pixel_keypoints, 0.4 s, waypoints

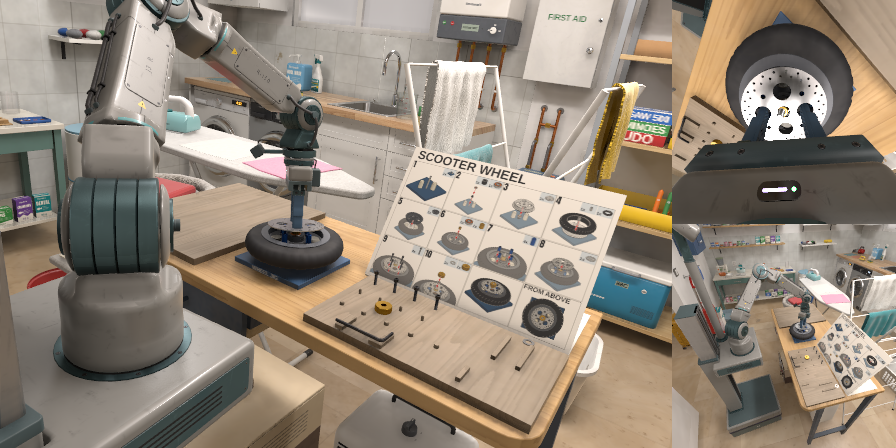R -85 -6 1083, -6 97 22, -15 -22 96, 45. Base. Camera 482, 10 -93 -35

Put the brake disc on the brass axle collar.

R462412494461500500459491492 B500500500
